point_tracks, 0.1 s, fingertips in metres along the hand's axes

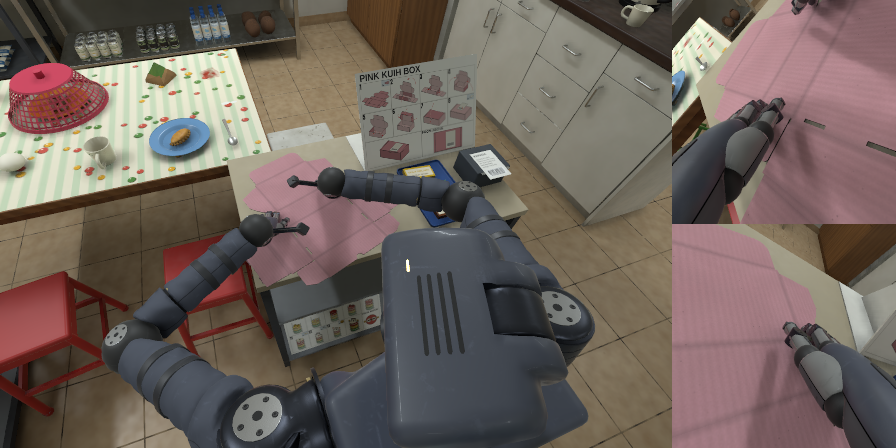R -22 -54 1066, -3 66 75, 8 -75 66, 31, tips 55 104 74, 27 144 94, 5 155 100, -17 146 97, -40 123 85. L -175 63 974, -2 66 75, 10 75 -65, 31, tips 55 -104 74, 28 -144 95, 6 -156 99, -18 -145 98, -40 -123 85. Base. Camera 1596, 3 -60 -80
0: (328.5, 175.7, 0.976)
1: (327.0, 211.3, 1.050)
2: (328.6, 199.5, 1.083)
3 thumb: (0.055, 0.104, 0.074)
4 index: (0.027, 0.144, 0.094)
5 middle: (0.005, 0.155, 0.100)
6 ring: (-0.017, 0.146, 0.097)
7 little: (-0.040, 0.123, 0.085)
10: (267.5, 216.9, 0.884)
11: (272.6, 252.8, 0.958)
12: (272.9, 238.4, 0.991)
13 thumb: (0.055, -0.104, 0.074)
14 index: (0.028, -0.144, 0.095)
15 middle: (0.006, -0.156, 0.099)
16 ring: (-0.018, -0.145, 0.098)
17 little: (-0.040, -0.123, 0.085)
base: (0.000, 0.000, 0.000)

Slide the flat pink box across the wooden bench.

0: (331.6, 182.1, 0.965)
1: (329.8, 217.9, 1.037)
2: (331.3, 206.6, 1.069)
3 thumb: (0.056, 0.104, 0.074)
4 index: (0.026, 0.143, 0.097)
5 middle: (0.005, 0.149, 0.106)
6 ring: (-0.018, 0.144, 0.099)
10: (267.4, 219.5, 0.880)
11: (272.4, 255.7, 0.952)
12: (272.8, 241.9, 0.985)
13 thumb: (0.056, -0.104, 0.074)
14 index: (0.027, -0.142, 0.098)
15 middle: (0.008, -0.152, 0.103)
16 ring: (-0.018, -0.145, 0.097)
base: (0.000, 0.000, 0.001)
